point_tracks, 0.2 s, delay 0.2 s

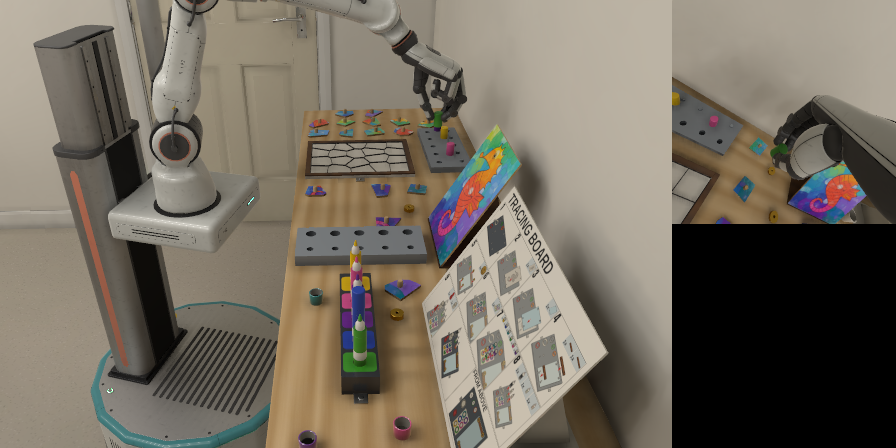R 257 -281 1519, 8 85 53, 100 -5 -6, 12, tips 21 50 176, 34 84 178, 8 84 178, -14 61 79, -31 59 72. Base. Camera 766, -2 -86 -52
0: (437.0, 65.2, 1.455)
1: (429.9, 112.3, 1.520)
2: (442.8, 111.5, 1.518)
3: (0.021, 0.050, 0.176)
4: (0.034, 0.084, 0.178)
5: (0.008, 0.084, 0.178)
6: (-0.014, 0.061, 0.079)
7: (-0.031, 0.059, 0.072)
base: (0.000, 0.000, 0.000)

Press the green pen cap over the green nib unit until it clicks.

0: (428.2, 81.3, 1.354)
1: (423.2, 130.9, 1.417)
2: (431.8, 130.6, 1.416)
3: (0.023, 0.064, 0.172)
4: (0.033, 0.076, 0.176)
5: (0.009, 0.078, 0.175)
7: (-0.030, 0.059, 0.072)
